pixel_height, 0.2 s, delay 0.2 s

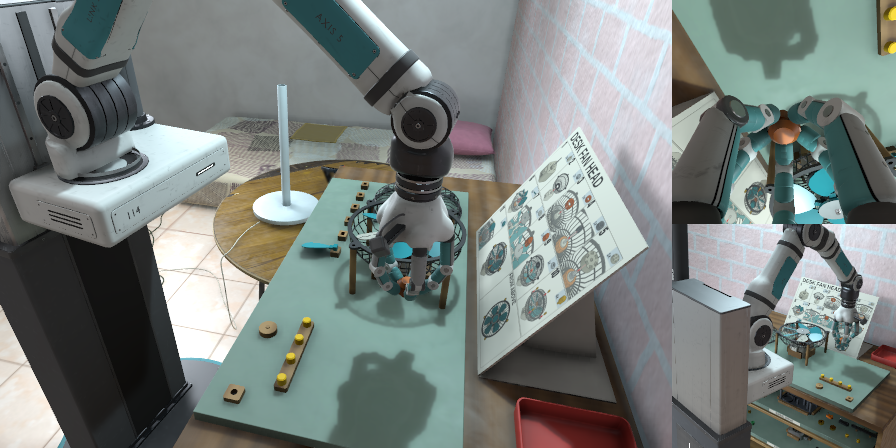R 105 427 537, -1 100 0, -4 0 100, 24, tips 0 -20 146, 19 -6 147, 12 16 146, -12 17 146, -18 -6 146. Base. Camera 567, 0 52 85, 100 0 0

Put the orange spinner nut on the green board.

R403334053500510500485t500516491i479509487m489479486r514481486l522506487 B500500500
